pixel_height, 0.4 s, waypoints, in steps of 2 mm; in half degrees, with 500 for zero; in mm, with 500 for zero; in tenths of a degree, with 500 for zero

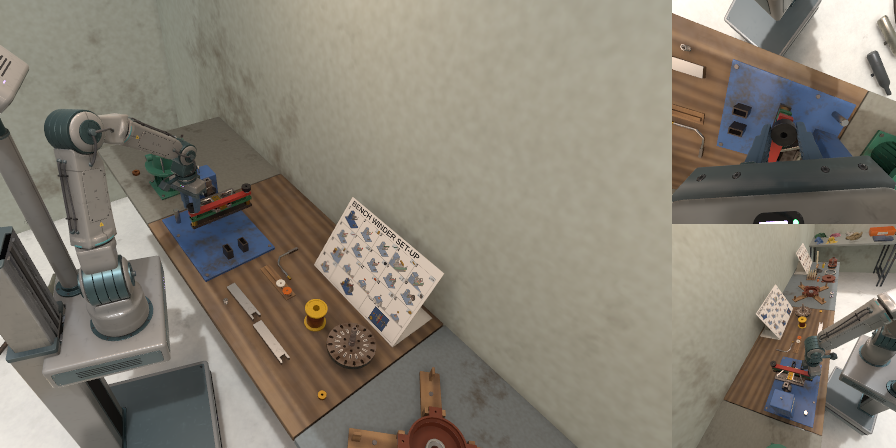R -405 1006 1120, 0 100 1, -89 0 45, 34. Base. Camera 2033, 6 68 73, 100 -9 0

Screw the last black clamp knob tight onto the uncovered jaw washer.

R191206513500500500516 B500500500
